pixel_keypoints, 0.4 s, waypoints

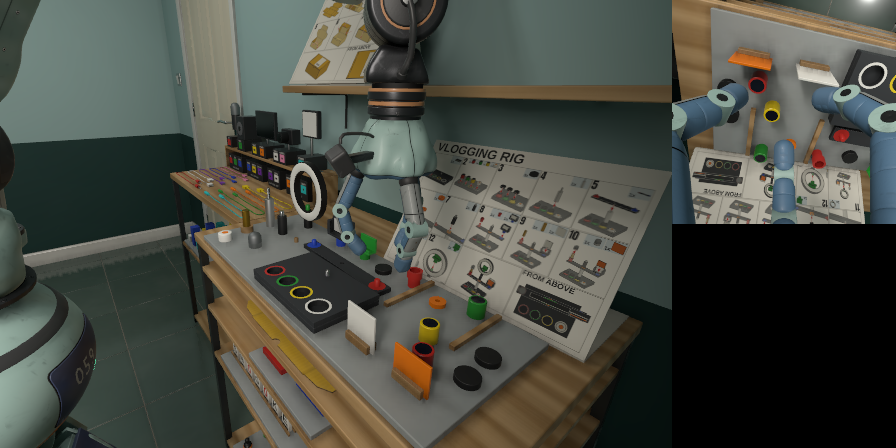R 61 26 434, -1 94 35, -32 -34 89, 53, tips 0 -38 147, 28 16 147, -28 16 147. Base. Camera 1195, 1 -94 -35

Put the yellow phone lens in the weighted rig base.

R602509730606639733582604690t500508500i498499500m502499500 B500500500
